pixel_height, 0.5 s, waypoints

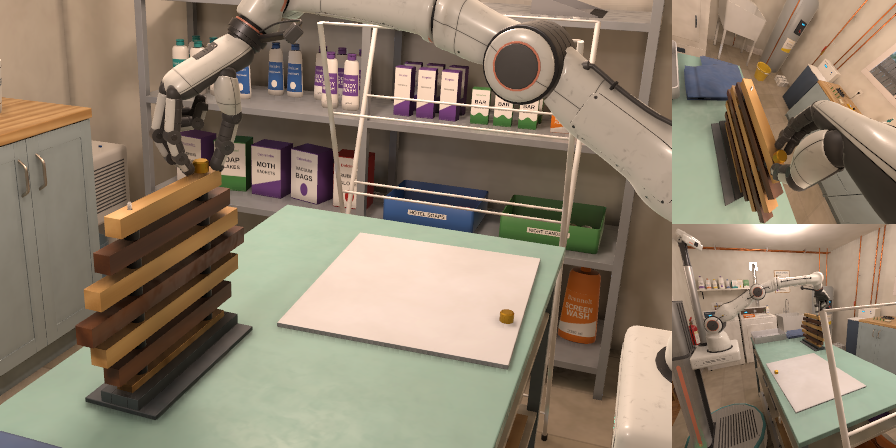R -201 353 1239, 0 100 -1, -93 -1 -36, 27, tips 21 42 177, 33 90 178, 9 91 178, -14 57 94, -30 55 85. Base. Camera 664, 1 34 94, 100 -2 0

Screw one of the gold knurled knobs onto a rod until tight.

R200158313501501500475t500507499i500494499m500494500r500500500l500501499 B500500500
